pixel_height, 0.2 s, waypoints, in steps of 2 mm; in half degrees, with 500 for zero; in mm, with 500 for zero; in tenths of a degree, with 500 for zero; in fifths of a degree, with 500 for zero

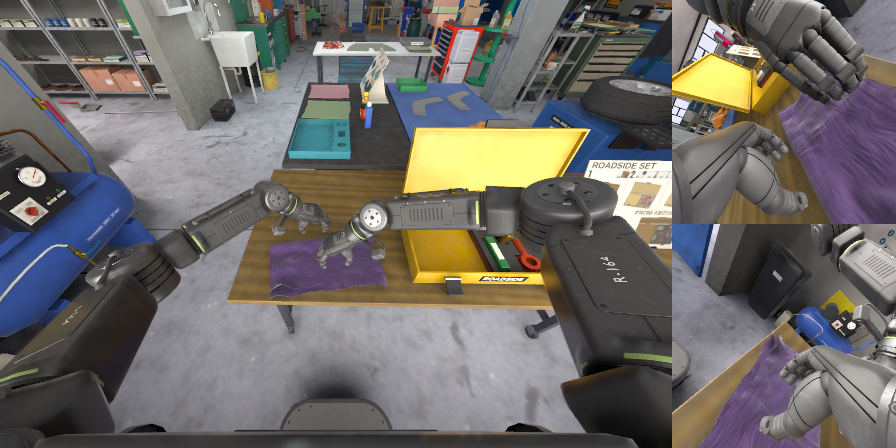R -1 535 339, 0 100 0, -100 0 -6, 51, tips 13 7 104, 18 70 105, 3 71 105, -11 71 102, -23 73 92. L -69 535 462, -4 98 20, -99 0 -17, 50, tips 13 -8 104, 18 -71 105, 3 -70 106, -11 -71 102, -24 -73 92. Base. Head 0 48. Camera 1422, 0 74 67, 100 0 0

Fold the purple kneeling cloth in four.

R334264440500500500499t500500500i500500500m501500500r500499500l500500500 L314230440500500500501t500500500i500499500m501500500r499501500l500500500
